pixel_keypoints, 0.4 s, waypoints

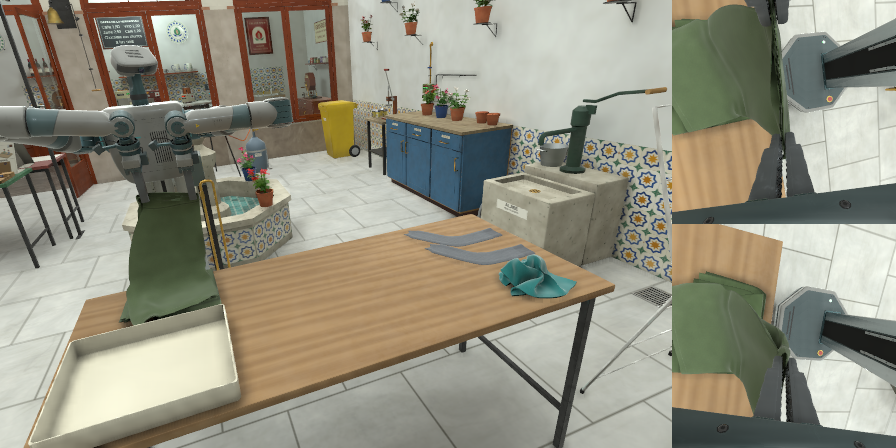R -653 -90 1336, 0 83 56, -36 -52 77, 6. L -507 -101 1383, -1 83 55, -36 -52 77, 6. Base. Camera 728, -7 -92 -39

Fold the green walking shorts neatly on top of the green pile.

R301415503311465501311458506 L352409504358451507359458502 B500500500
